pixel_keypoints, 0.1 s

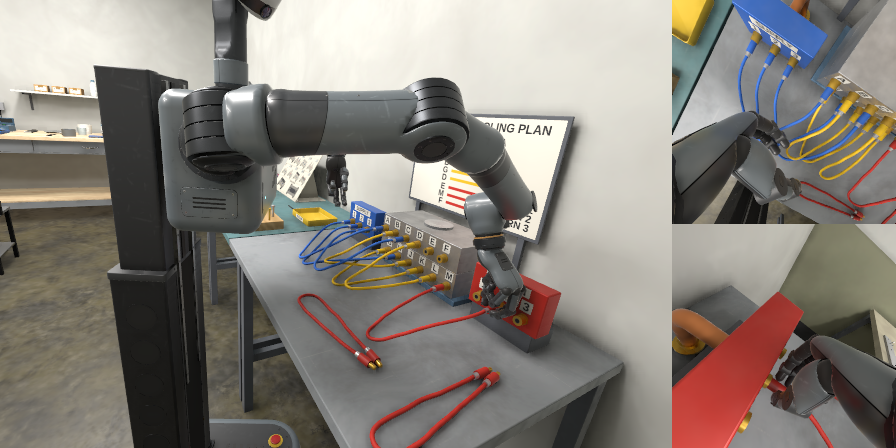R 353 184 742, -15 85 50, 44 51 -74, 15, tips 17 30 124, 25 62 125, 6 62 124, -14 43 56. L 23 -92 1048, 11 74 -66, 14 -67 -73, 47, tips 17 -15 124, 26 -79 124, 6 -79 124, -13 -40 67. Base. Camera 1279, 8 -95 -30

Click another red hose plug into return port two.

R671545493642602493659622479t500492500i501508500m500509500r500499504 L502420500508442497505469504t500500500i500500500m500500500r500500500 B500500500
